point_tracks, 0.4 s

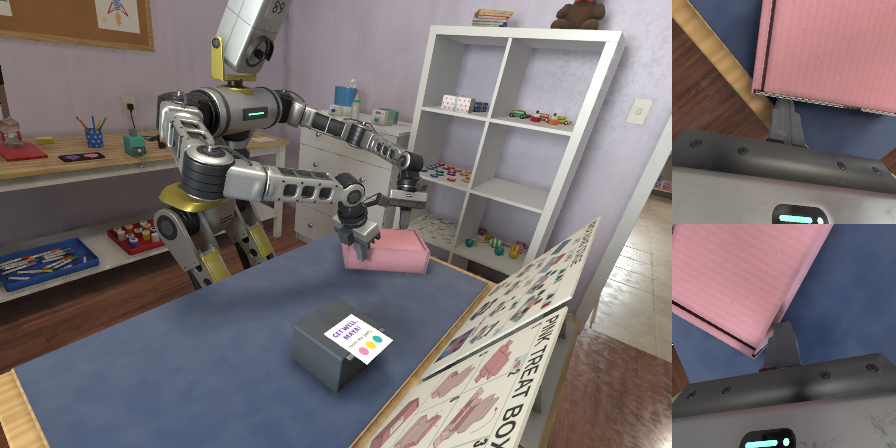R 67 80 903, 20 74 64, 69 36 -63, 0. L 203 22 1065, -10 99 0, -99 -10 -4, 0. Base. Camera 494, 11 -91 -41
0: (353.3, 219.3, 0.826)
1: (358.2, 252.7, 0.909)
2: (363.9, 256.0, 0.896)
10: (406.4, 190.8, 1.065)
11: (399.1, 230.1, 1.065)
12: (405.6, 230.7, 1.066)
base: (0.000, 0.000, 0.000)

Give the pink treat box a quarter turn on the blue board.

0: (341.4, 212.9, 0.856)
1: (347.0, 245.8, 0.939)
2: (352.4, 248.9, 0.927)
10: (417.4, 195.1, 1.036)
11: (410.0, 235.5, 1.036)
12: (416.7, 236.1, 1.037)
